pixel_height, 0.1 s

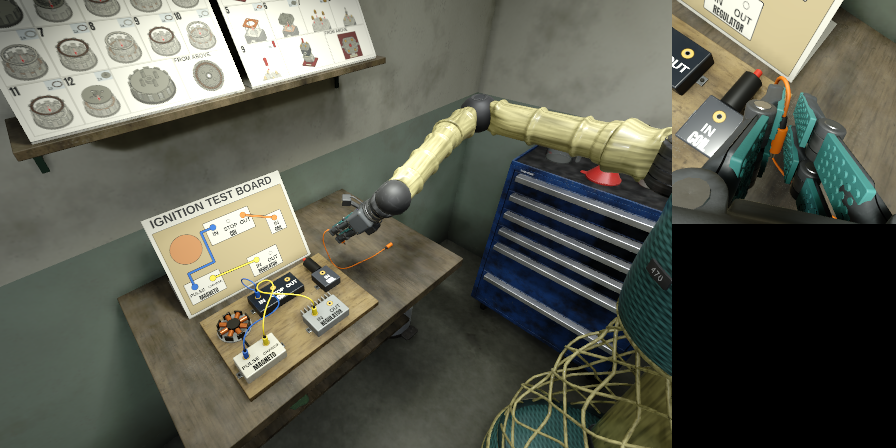R -11 644 799, -59 73 34, 50 0 87, 12. Camera 803, -2 61 79, 100 3 0

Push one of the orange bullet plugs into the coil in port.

R335235158514499523488
